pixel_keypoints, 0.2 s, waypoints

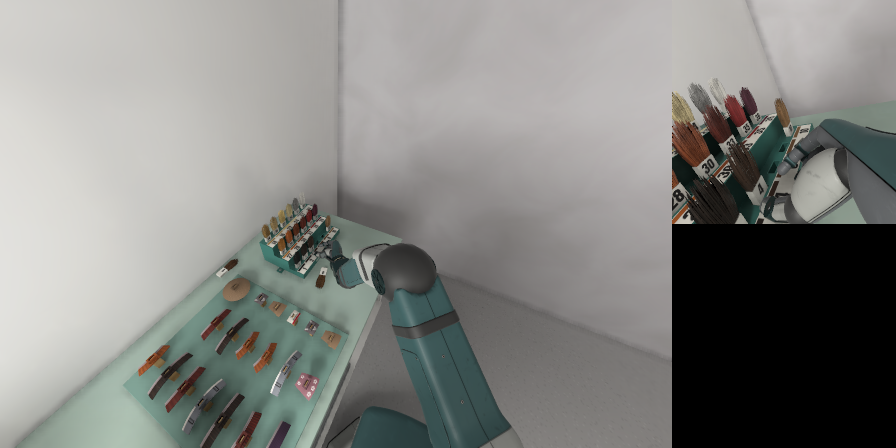R -70 102 903, -76 8 64, 49 -58 65, 17, tips 15 24 124, 15 70 125, 7 43 74. Base. Head 28 42. Camera 727, 0 -74 -67

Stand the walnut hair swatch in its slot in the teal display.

R506536497479543493485531502t500500500i500500500m500500500 B500500500
